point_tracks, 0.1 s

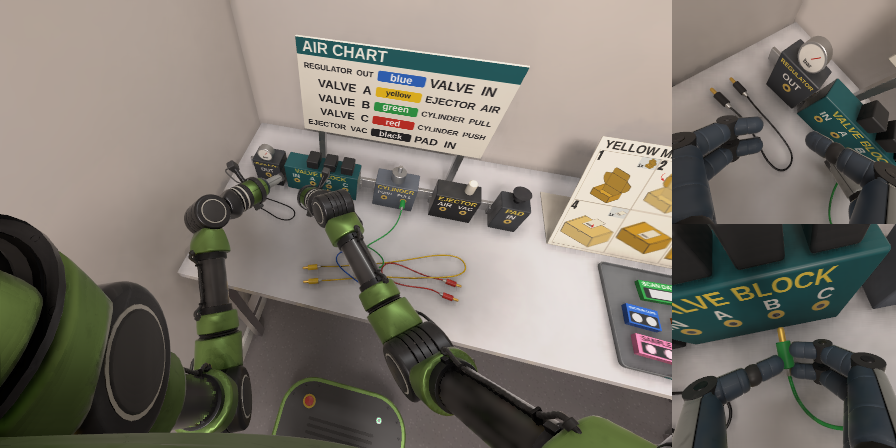R -32 -72 924, 18 -7 98, 94 31 -15, 5, tips 0 -9 126, 12 14 132, -12 13 131. L -199 -100 852, 1 -23 97, 89 -45 -11, 40, tips 0 30 130, 12 -28 131, -12 -28 131. Base. Camera 781, 0 -54 -84
0: (313.8, 198.2, 0.806)
1: (320.0, 197.3, 0.926)
2: (327.9, 199.8, 0.922)
3: (0.000, -0.009, 0.126)
4: (0.012, 0.014, 0.132)
5: (-0.012, 0.013, 0.131)
10: (249.7, 192.1, 0.736)
11: (271.3, 180.9, 0.849)
12: (252.1, 191.3, 0.856)
13: (0.000, 0.030, 0.130)
14: (0.012, -0.028, 0.131)
15: (-0.012, -0.028, 0.131)
base: (0.000, 0.000, 0.000)

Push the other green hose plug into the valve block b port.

0: (313.9, 197.8, 0.806)
1: (320.9, 197.5, 0.925)
2: (327.2, 199.5, 0.922)
3: (0.000, 0.003, 0.119)
4: (0.012, 0.000, 0.124)
5: (-0.012, 0.001, 0.124)
10: (249.7, 192.1, 0.736)
11: (271.4, 180.9, 0.849)
12: (252.0, 191.3, 0.856)
